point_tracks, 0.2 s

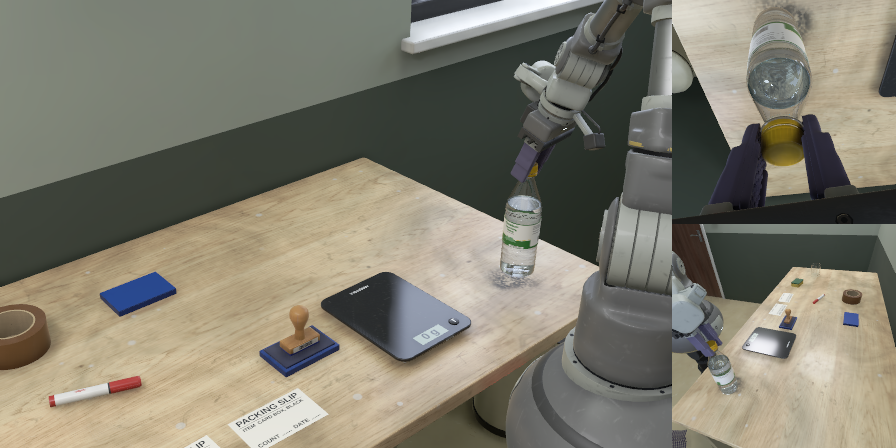R 333 -96 1434, -24 71 67, -71 35 -62, 30. Camera 828, -1 -88 -48
0: (554.4, 113.5, 1.354)
1: (534.0, 163.7, 1.450)
2: (517.7, 172.6, 1.418)

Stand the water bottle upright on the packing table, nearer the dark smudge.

0: (553.6, 119.9, 1.359)
1: (528.5, 172.2, 1.446)
2: (522.0, 175.8, 1.433)
